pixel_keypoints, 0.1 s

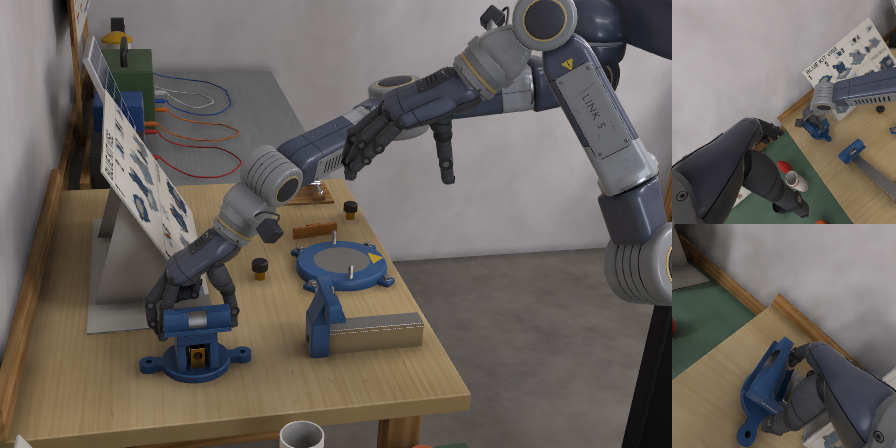R -198 142 1160, -3 92 38, -95 10 -31, 85, tips 15 -3 124, 23 95 127, 6 98 125, -10 40 66, -22 39 60. L 77 -66 976, -15 85 51, 99 12 9, 96, tips 15 12 123, 21 -106 124, 4 -106 125, -13 -107 122, -28 -104 102. Base. Camera 692, 4 -91 -42

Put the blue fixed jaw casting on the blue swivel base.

R355532510395646500323657505t500504501i500503499m500499500r500500500l500500500 L583275500 B500500500
